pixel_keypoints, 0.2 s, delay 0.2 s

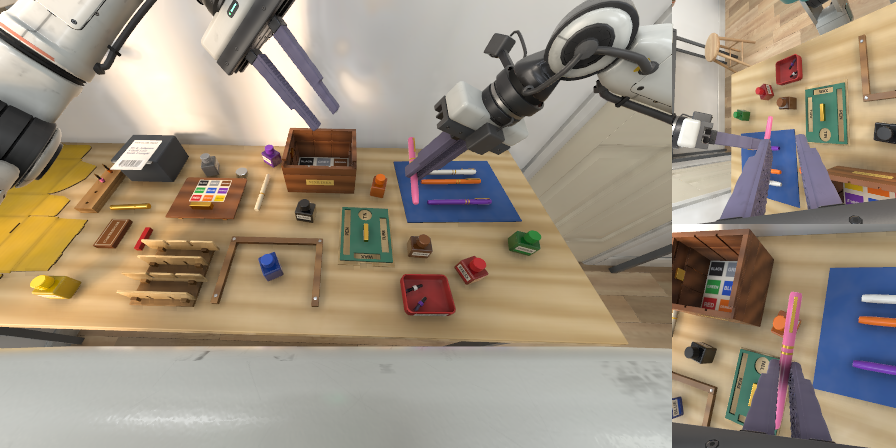R 162 -107 455, -38 32 87, 92 19 33, 12. L -22 -172 347, 64 64 42, -76 44 49, 29. Base. Head 0 56. Camera 451, 0 -56 -83

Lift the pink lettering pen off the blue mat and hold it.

R613368399549419410555414414 L425218497474349498497316498 B500500500 E499500
